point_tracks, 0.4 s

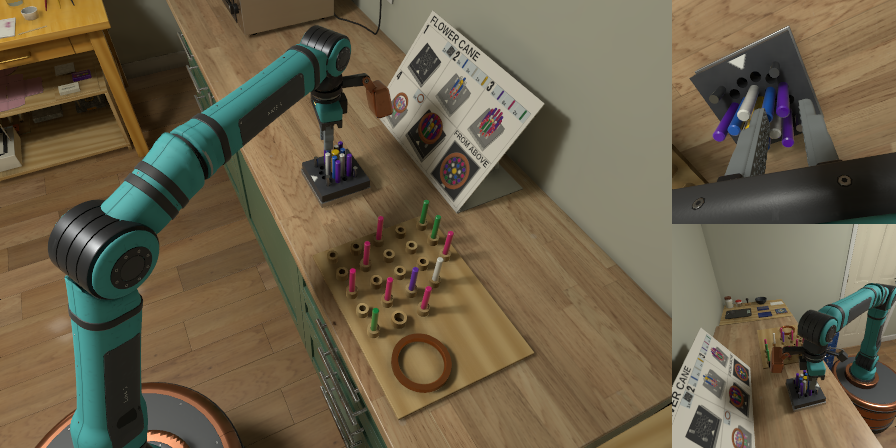R -22 -196 1133, 0 64 77, -24 -74 62, 28. Camera 861, 0 -64 -77
0: (324.8, 95.1, 1.041)
1: (327.9, 145.2, 1.118)
2: (323.2, 132.2, 1.148)

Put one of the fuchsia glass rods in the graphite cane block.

0: (334.8, 101.6, 1.004)
1: (337.2, 153.0, 1.082)
2: (332.1, 139.2, 1.111)
